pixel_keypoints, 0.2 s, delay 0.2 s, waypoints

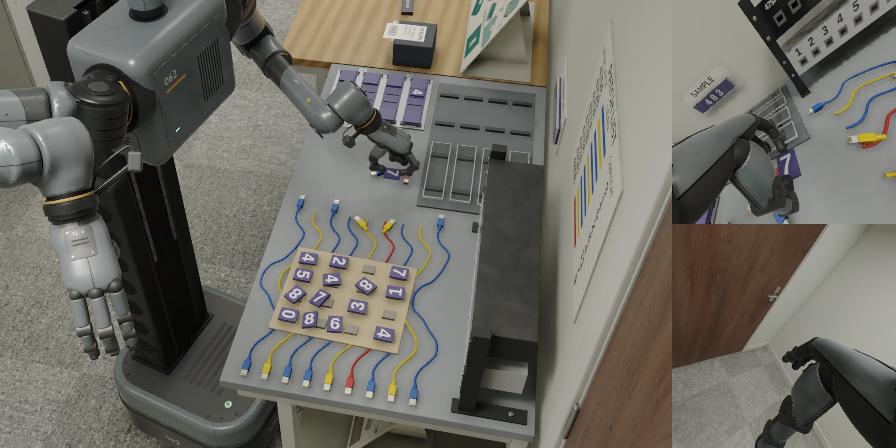R -290 110 1016, 1 68 73, 31 69 -65, 96, tips 17 -13 122, 29 106 123, 6 107 125, -18 107 121. L 133 -120 1797, 1 68 74, -100 -3 4, 19, tips 17 -22 108, 26 -69 109, 6 -45 64, -14 -43 57. Base. Camera 1296, -1 -68 -73

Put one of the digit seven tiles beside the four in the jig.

R260534501275576501287676501 L567314546560372543570373543t501494498i500506498m500500500r500501500 B500500500
